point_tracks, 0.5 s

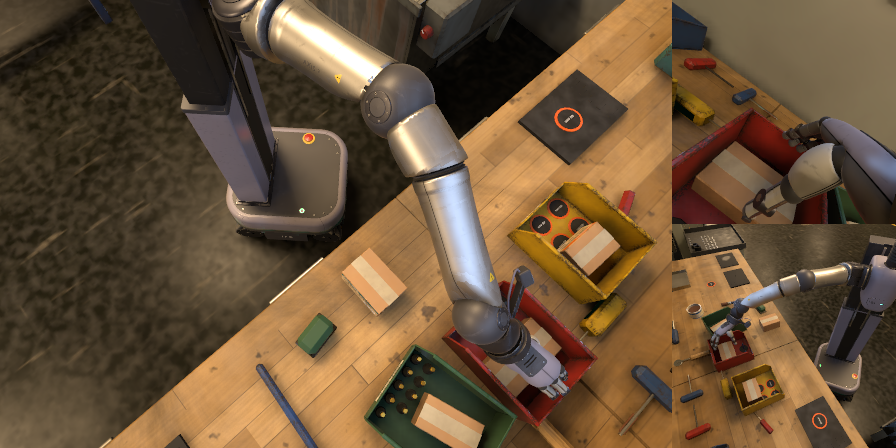R 319 211 650, 35 21 91, 65 65 -40, 81, tips 13 -8 104, 18 86 105, 3 87 106, -10 87 102. Camera 772, 0 -32 -95
0: (544.2, 362.9, 0.540)
1: (509.1, 331.6, 0.670)
2: (562.4, 380.6, 0.630)
3: (0.013, -0.008, 0.104)
4: (0.018, 0.086, 0.105)
5: (0.003, 0.087, 0.106)
6: (-0.010, 0.087, 0.102)

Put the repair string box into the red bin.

0: (517.0, 304.7, 0.485)
1: (484.4, 282.8, 0.614)
2: (541.0, 333.1, 0.575)
3: (0.013, -0.010, 0.104)
4: (0.018, 0.088, 0.105)
5: (0.003, 0.089, 0.106)
6: (-0.010, 0.089, 0.102)
